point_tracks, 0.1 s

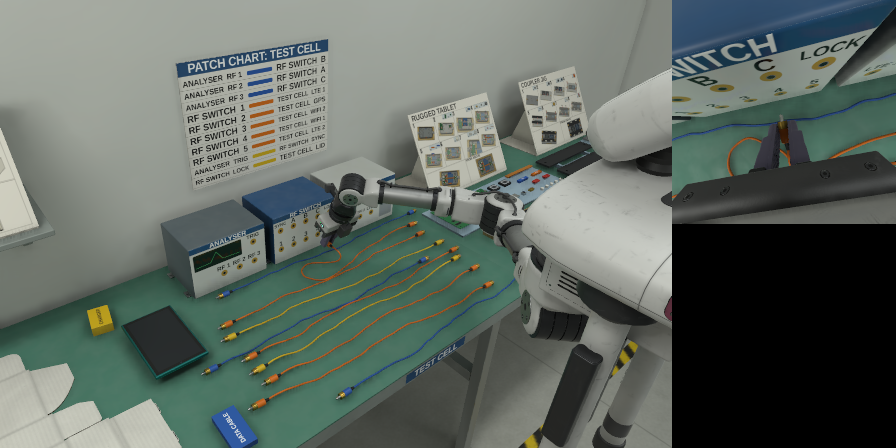R -24 47 1476, -29 59 75, 77 -32 55, 13. Base. Camera 1666, 2 -85 -52
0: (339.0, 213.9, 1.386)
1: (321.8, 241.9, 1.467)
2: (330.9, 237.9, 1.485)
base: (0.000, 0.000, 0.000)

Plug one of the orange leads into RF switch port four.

0: (338.1, 212.5, 1.390)
1: (322.7, 239.6, 1.475)
2: (328.3, 237.2, 1.486)
